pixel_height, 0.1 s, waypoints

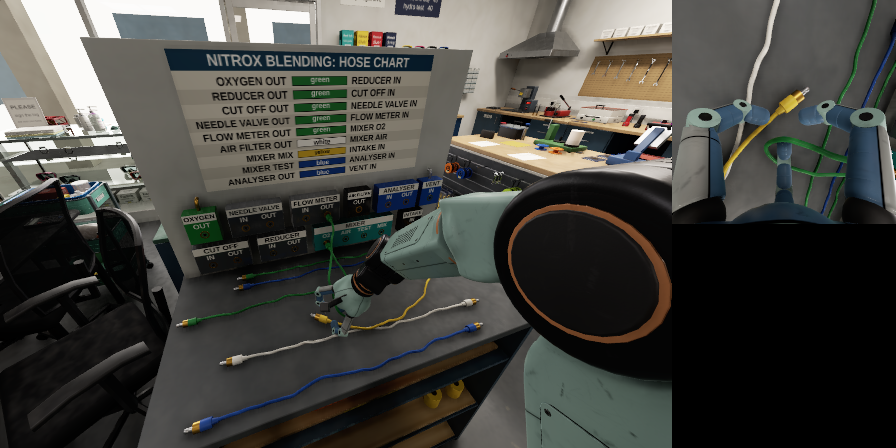R -10 525 410, -45 88 17, -10 -24 97, 36, tips 0 -26 133, 23 13 133, -22 13 133. Base. Head -17 32. Camera 562, 0 53 85, 100 0 0

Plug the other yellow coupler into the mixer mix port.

R326321007497503492501t500499500i500500500m500500500 B500500500 E504501
